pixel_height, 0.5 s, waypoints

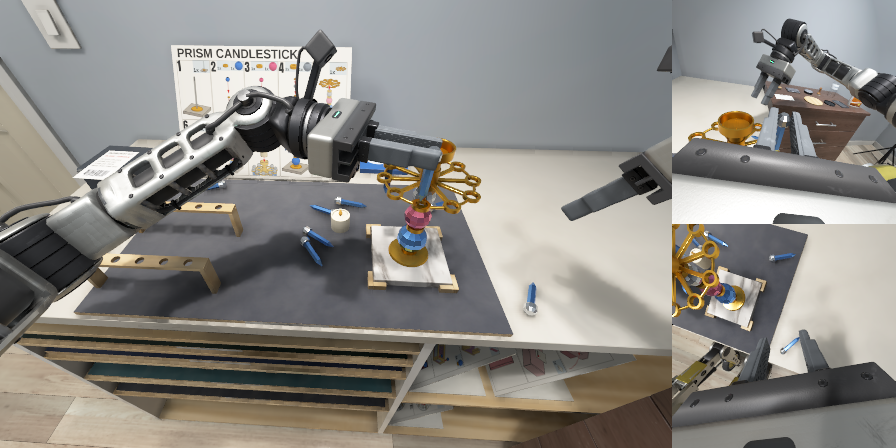R 316 221 268, -20 90 37, 88 0 47, 42. L 101 154 273, 95 4 -31, -31 -1 -95, 18. Base. Head 3 44. Camera 412, 0 69 72, 100 0 0

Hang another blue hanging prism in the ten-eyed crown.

R587202190 L421179221500500500491
